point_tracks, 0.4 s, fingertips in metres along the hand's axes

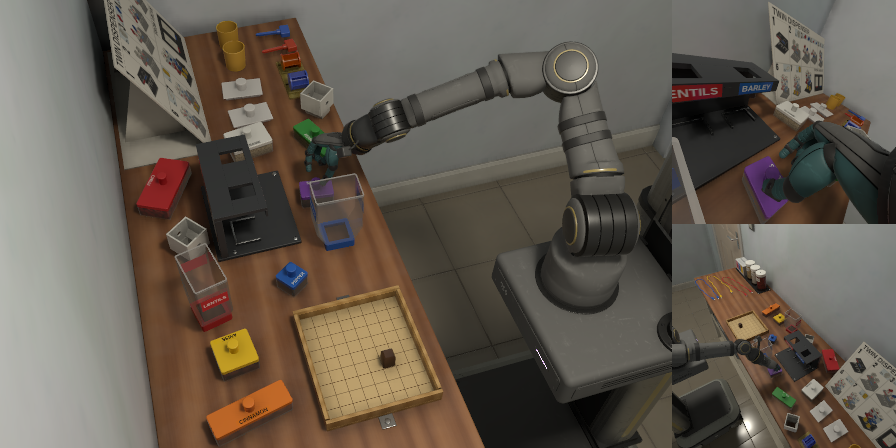R -39 -99 1435, -32 78 54, -61 -61 51, 20, tips 13 17 104, 13 63 105, 5 37 62. Base. Camera 1962, -1 -64 -77
0: (334.7, 121.0, 1.370)
1: (321.7, 178.7, 1.425)
2: (309.4, 167.0, 1.445)
3 thumb: (0.013, 0.017, 0.104)
4 index: (0.013, 0.063, 0.105)
5 middle: (0.005, 0.037, 0.062)
base: (0.000, 0.000, 0.000)

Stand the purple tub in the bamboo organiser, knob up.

0: (335.1, 130.3, 1.390)
1: (320.2, 185.6, 1.446)
2: (310.9, 176.6, 1.462)
3 thumb: (0.013, 0.024, 0.104)
4 index: (0.013, 0.057, 0.105)
